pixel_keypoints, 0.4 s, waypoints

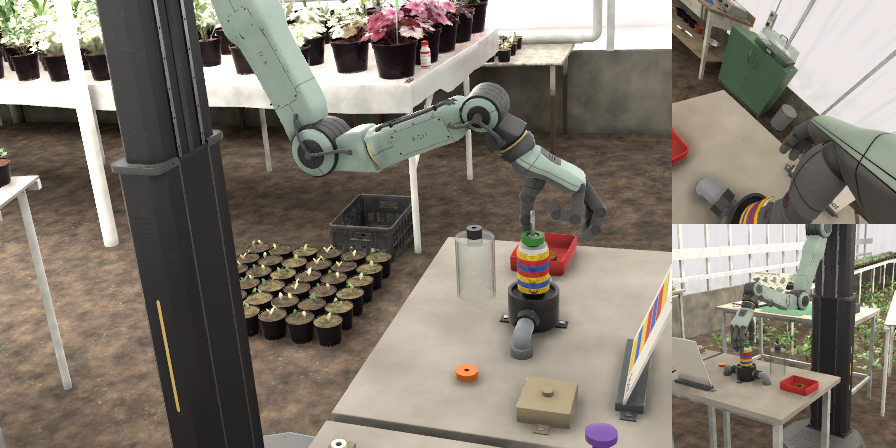R 396 8 1578, 9 92 38, 97 1 -25, 83, tips 22 3 149, 31 105 150, 8 105 150, -13 49 79. Base. Camera 815, -9 -92 -37

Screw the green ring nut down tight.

R737414487703511485768509489t495498500i500505500m500505500r500500500 B500500500
